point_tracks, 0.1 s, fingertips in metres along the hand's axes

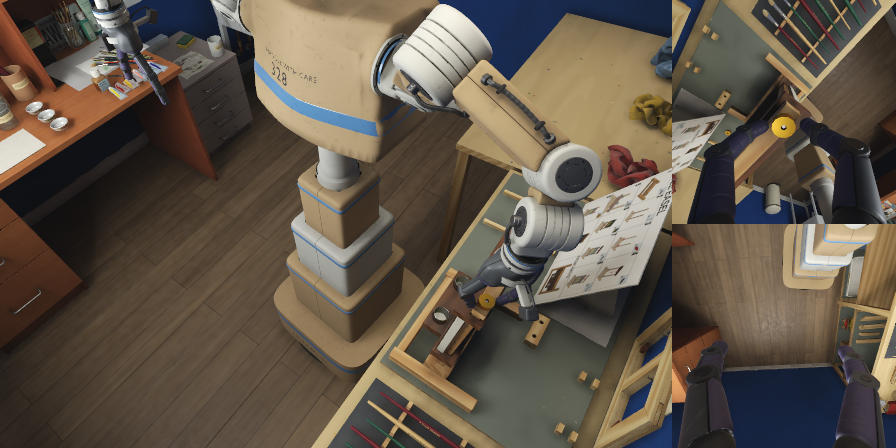R -416 -302 979, 7 61 79, 73 51 -46, 126, tips 0 -74 146, 0 74 147. L 259 131 767, -4 56 83, -99 6 -9, 36, tips 0 27 146, 0 -26 146. Base. Camera 1100, -6 -61 -79
0: (120.2, 32.9, 0.885)
1: (127.2, 73.0, 1.013)
2: (163.0, 97.6, 0.946)
3 thumb: (0.000, -0.074, 0.146)
4 index: (0.000, 0.074, 0.147)
10: (512.1, 266.1, 0.668)
11: (470.3, 300.6, 0.765)
12: (502.0, 298.3, 0.770)
13 thumb: (0.000, 0.027, 0.146)
14 index: (0.000, -0.026, 0.146)
base: (0.000, 0.000, 0.000)

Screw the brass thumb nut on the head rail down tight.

0: (120.3, 32.7, 0.885)
1: (127.3, 72.9, 1.013)
2: (163.1, 97.5, 0.946)
10: (512.2, 265.8, 0.668)
11: (474.9, 307.8, 0.758)
12: (498.1, 291.2, 0.777)
